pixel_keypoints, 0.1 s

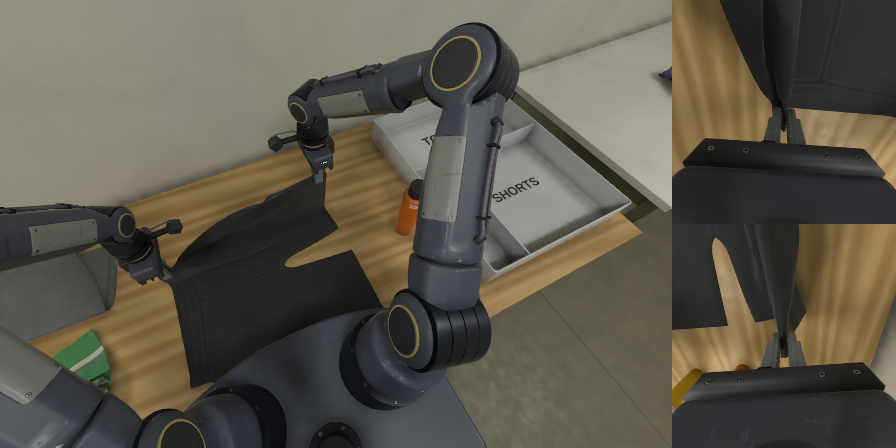R -49 -125 789, 1 51 86, -43 -77 47, 11. L -411 116 731, 0 51 86, 43 78 -46, 8. Base. Head -25 59. Camera 776, 0 -51 -86

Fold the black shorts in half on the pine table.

R480376465485433471481424467 L301541481330583481328564486 B500500500
